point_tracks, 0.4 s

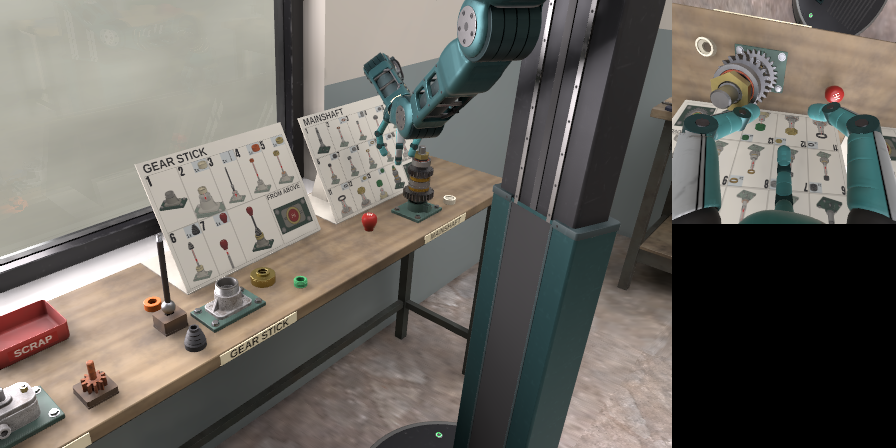R 167 -187 1577, -2 89 46, -91 18 -38, 65, tips 0 -41 152, 35 20 152, -35 20 152. Base. Camera 739, 2 -89 -46
0: (400.2, 109.7, 1.522)
1: (410.6, 151.2, 1.593)
2: (383.3, 155.5, 1.561)
3: (0.000, -0.041, 0.152)
4: (0.035, 0.020, 0.152)
5: (-0.035, 0.020, 0.152)
base: (0.000, 0.000, 0.000)

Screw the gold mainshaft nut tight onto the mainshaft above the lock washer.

0: (409.4, 106.4, 1.550)
1: (419.1, 147.3, 1.622)
2: (392.4, 151.3, 1.589)
3: (0.000, -0.041, 0.153)
base: (0.000, 0.000, -0.001)
